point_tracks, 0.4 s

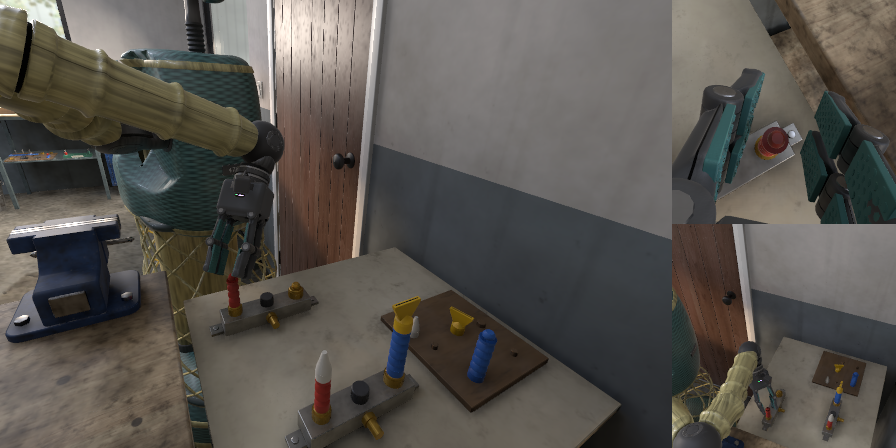R -181 70 546, -17 95 -25, -97 -13 19, 39. Base. Camera 434, 5 -91 -41
0: (245.8, 198.6, 0.575)
1: (244.7, 267.0, 0.540)
2: (213.2, 261.7, 0.551)
base: (0.000, 0.000, 0.000)

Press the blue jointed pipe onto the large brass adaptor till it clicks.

0: (280.4, 180.9, 0.562)
1: (286.6, 250.2, 0.534)
2: (252.4, 246.4, 0.539)
